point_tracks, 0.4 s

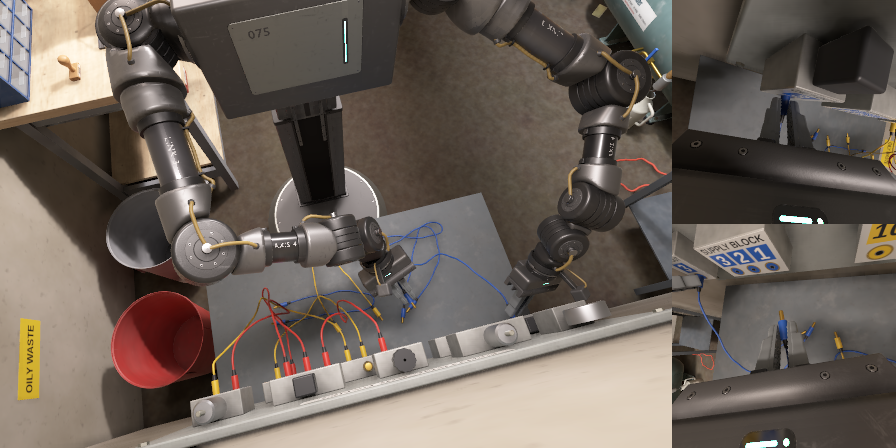R 160 163 888, 54 65 53, -80 59 10, 10. L 405 194 886, -19 80 57, -91 7 -41, 10. Base. Camera 1078, -4 -33 -94
0: (380.0, 263.2, 0.824)
1: (411.0, 290.7, 0.886)
2: (400.0, 298.3, 0.889)
10: (539.2, 269.8, 0.818)
11: (508.4, 309.6, 0.880)
12: (518.0, 307.4, 0.892)
base: (0.000, 0.000, 0.000)

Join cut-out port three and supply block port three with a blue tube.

0: (379.5, 262.8, 0.824)
1: (408.9, 291.5, 0.886)
2: (401.3, 296.8, 0.888)
10: (538.4, 268.5, 0.818)
11: (505.0, 308.7, 0.877)
12: (519.4, 305.7, 0.896)
base: (0.000, 0.000, 0.001)
